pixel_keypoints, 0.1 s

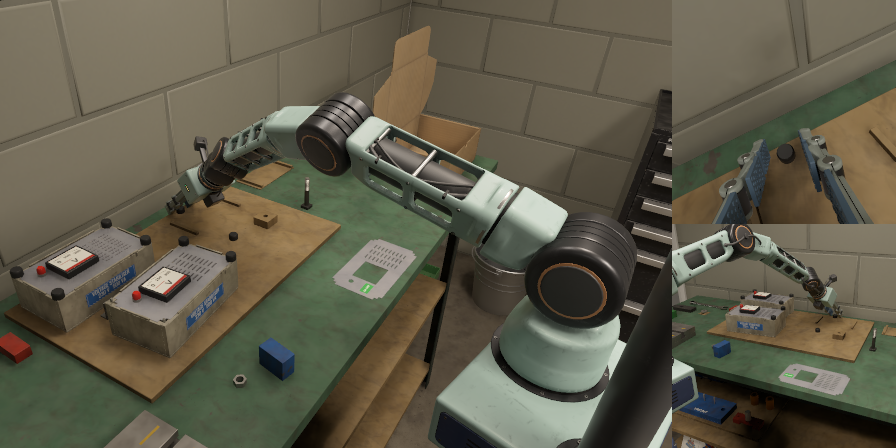R -363 -48 1263, -57 29 77, 68 -35 64, 38. Base. Camera 691, 5 -84 -53

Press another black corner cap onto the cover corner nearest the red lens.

R365442500335474500356462500
